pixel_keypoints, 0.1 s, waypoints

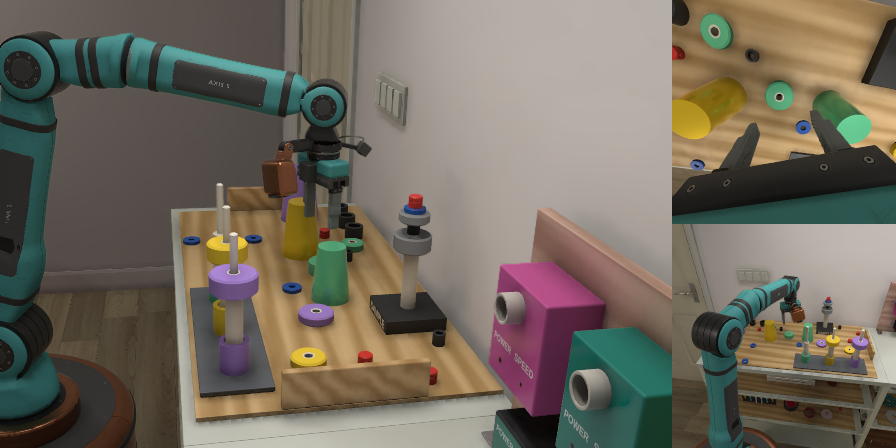R -29 -15 1484, -4 94 32, 58 29 -76, 71. Base. Camera 1436, 4 -94 -33

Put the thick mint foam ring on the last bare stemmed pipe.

R488439522475515521501535522 B500500500
